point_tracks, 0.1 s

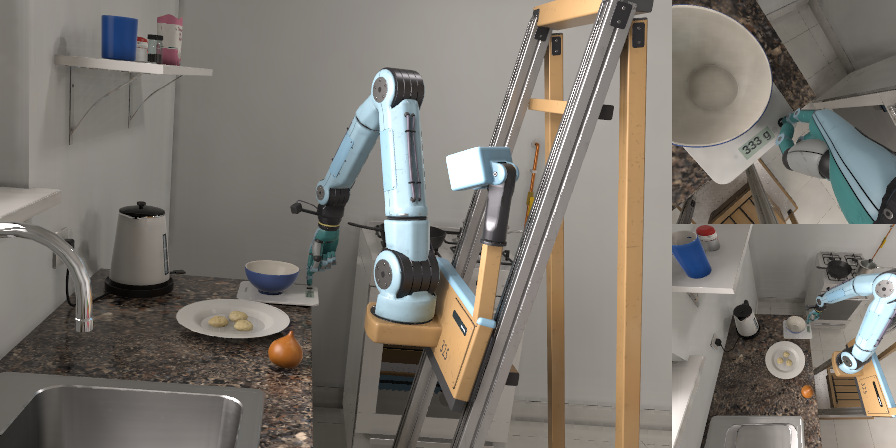R -40 146 1919, 11 94 -31, -35 33 88, 0, tips 33 78 94, 28 110 121, 5 40 64, -10 37 58, -22 38 55. Camera 600, 9 -98 -20
0: (316.3, 234.5, 1.956)
1: (321.8, 274.7, 1.910)
2: (319.4, 276.6, 1.928)
3: (0.033, 0.078, 0.094)
4: (0.028, 0.110, 0.121)
5: (0.005, 0.040, 0.064)
6: (-0.010, 0.037, 0.058)
7: (-0.022, 0.038, 0.055)

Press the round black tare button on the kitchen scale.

0: (316.1, 237.0, 1.958)
1: (321.6, 277.2, 1.912)
2: (319.1, 279.0, 1.929)
7: (-0.021, 0.038, 0.055)
